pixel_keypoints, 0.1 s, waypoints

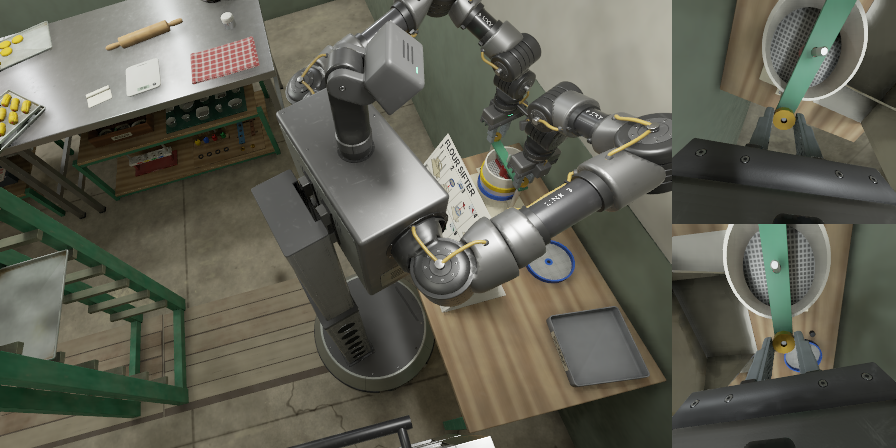R 512 -118 1058, 15 46 87, 92 -39 4, 29. L 474 -261 1142, 15 47 87, -90 43 -8, 29. Base. Camera 1154, -15 -47 -87

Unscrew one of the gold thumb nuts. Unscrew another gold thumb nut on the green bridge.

R698394500684438498686430503 L668322500657371498659363502 B501500501
